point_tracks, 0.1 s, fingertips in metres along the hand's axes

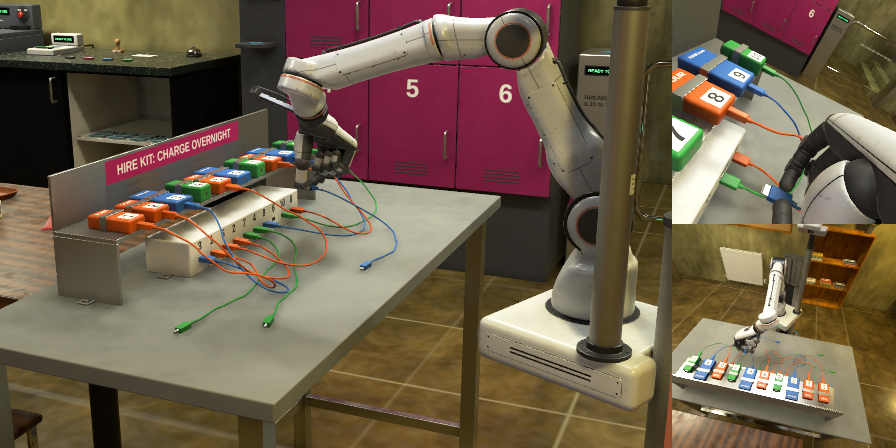R -54 -73 1992, -15 93 33, 49 -22 84, 2, tips 24 50 154, 27 82 157, 9 64 89, -14 60 80, -31 59 72. Base. Camera 1401, 0 -96 -28
0: (317.7, 135.2, 1.952)
1: (307.1, 189.9, 1.983)
2: (312.3, 188.0, 2.001)
3 thumb: (0.024, 0.050, 0.154)
4 index: (0.027, 0.082, 0.157)
5 middle: (0.009, 0.064, 0.089)
6 ring: (-0.014, 0.060, 0.080)
7 little: (-0.031, 0.059, 0.072)
base: (0.000, 0.000, 0.000)

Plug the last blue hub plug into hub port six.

0: (306.3, 155.6, 1.960)
1: (295.9, 209.8, 1.991)
2: (300.1, 207.6, 2.009)
3 thumb: (0.029, 0.075, 0.140)
4 index: (0.031, 0.058, 0.141)
6 ring: (-0.014, 0.060, 0.079)
7 little: (-0.030, 0.059, 0.073)
